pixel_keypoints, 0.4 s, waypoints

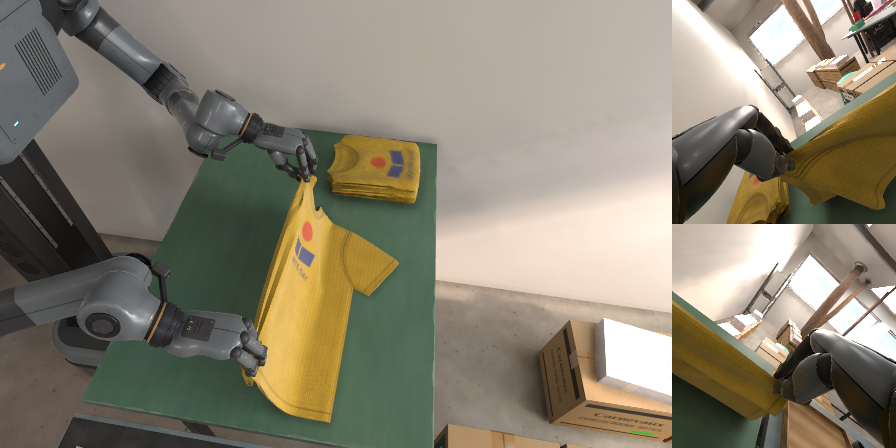R -134 208 692, 38 63 68, 91 -14 -38, 0, tips 17 35 124, 24 51 125, 6 53 126, -13 48 121. L -71 -108 949, 37 63 68, -92 15 36, 0, tips 17 -36 124, 24 -52 125, 6 -53 125, -13 -48 121. Base. Camera 858, 2 -63 -78

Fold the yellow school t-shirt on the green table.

R354645536400696524412695518t507543476i498473486m500484491r500500500 L426374526457433515461430516t506456475i498528486m500514492r500499500
